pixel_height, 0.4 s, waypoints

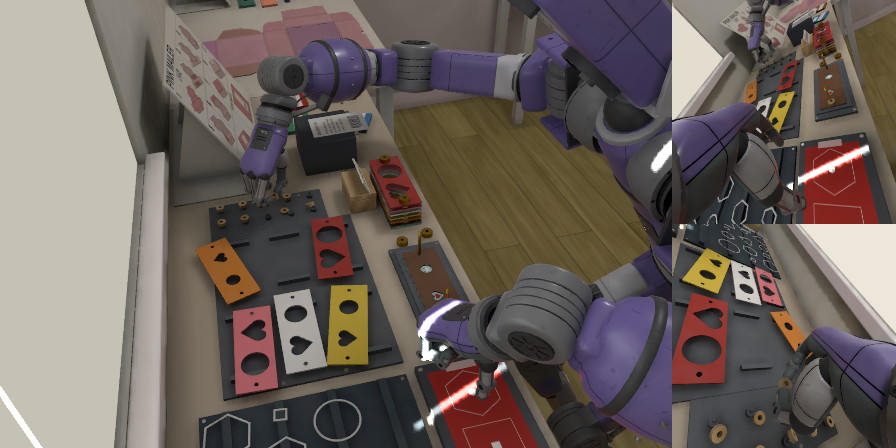R -158 668 894, 0 100 1, -45 1 -89, 4, tips 17 33 106, 18 60 108, 6 43 70, -10 41 62. L 105 620 471, 0 100 1, 62 1 -78, 46, tips 15 -5 125, 15 -88 126, 6 -44 74, -10 -40 66. Base. Camera 717, -4 63 77, 100 7 0

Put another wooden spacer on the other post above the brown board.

R352214062500488500498t500501499i500499500m500500500r500500500 L455367097t500500500i500500500m500500500r500500500 B500500500
